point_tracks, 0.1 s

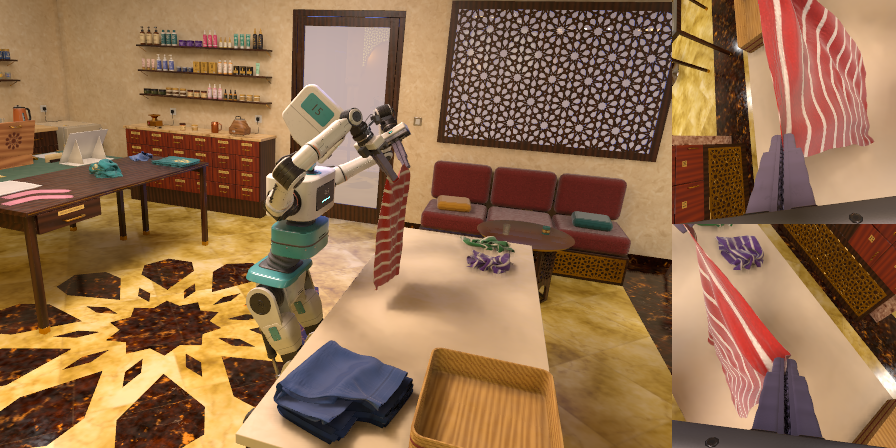R 201 -169 1728, 58 72 38, 47 8 -88, 2. L 282 -235 1954, 32 89 -32, -80 43 41, 2. Base. Camera 857, 5 -95 -30
0: (372.8, 149.3, 1.682)
1: (389.8, 175.4, 1.738)
2: (393.3, 175.4, 1.718)
10: (394.5, 139.5, 1.992)
11: (402.7, 165.8, 1.958)
12: (407.4, 163.2, 1.949)
base: (0.000, 0.000, 0.000)

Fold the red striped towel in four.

0: (372.8, 149.3, 1.682)
1: (389.7, 175.4, 1.738)
2: (393.3, 175.3, 1.718)
10: (394.4, 139.4, 1.992)
11: (402.6, 165.8, 1.958)
12: (407.5, 163.1, 1.949)
